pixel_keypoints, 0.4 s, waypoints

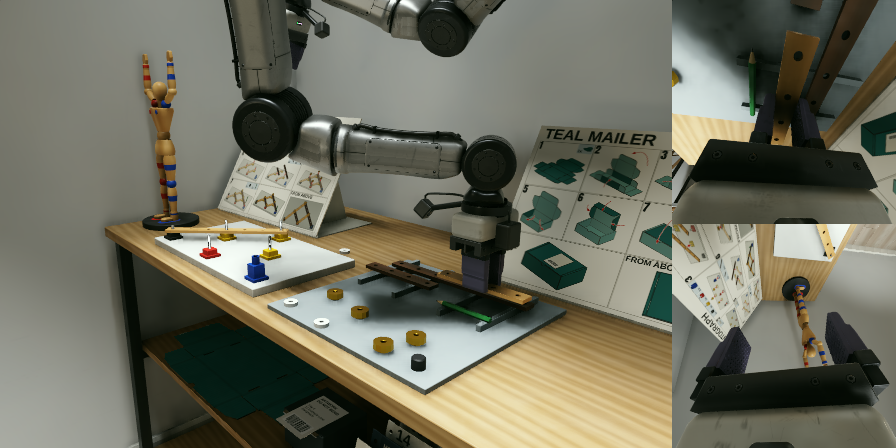R -128 -359 1139, -34 86 37, -50 16 -85, 94. L 216 81 774, 1 97 25, 76 -17 63, 23. Camera 336, -1 -97 -25

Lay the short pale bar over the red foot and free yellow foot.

R458170500 L604424536604537527596542544
